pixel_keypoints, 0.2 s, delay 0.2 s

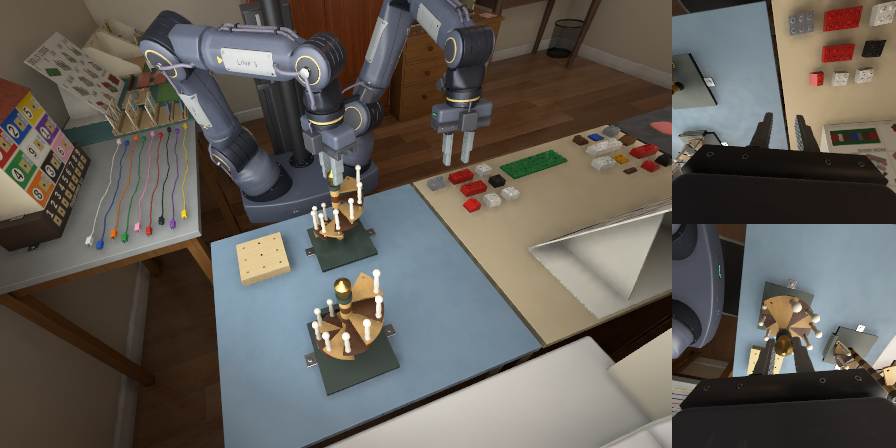R -7 -102 652, 9 68 72, 62 53 -58, 24. L 274 -151 716, 11 81 57, 99 -15 2, 32. Base. Camera 1363, -9 -68 -72

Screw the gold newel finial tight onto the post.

R490348501499413511493440490 L624320500
